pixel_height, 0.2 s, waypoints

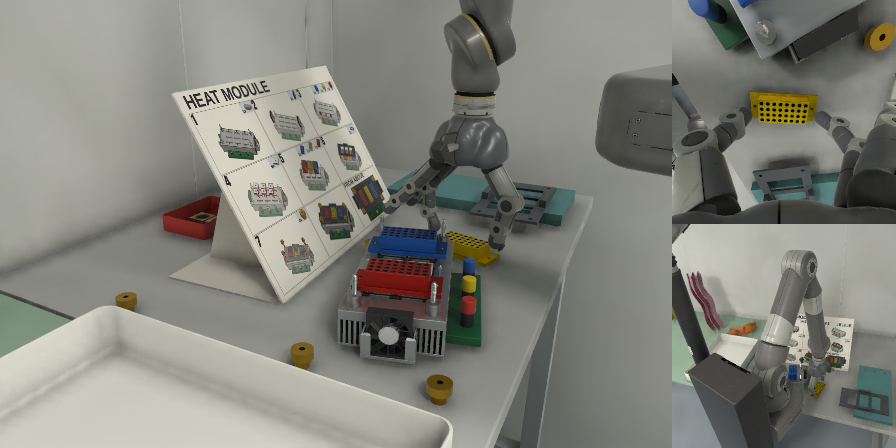R 200 316 825, 0 100 0, -73 0 68, 87, tips 0 -56 176, 30 125 157, 0 54 178, -30 124 158. Base. Camera 361, 0 35 94, 100 0 0

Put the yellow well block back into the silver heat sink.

R462234031500500500499t500500500i500500500m500500500r500502499 B500500500
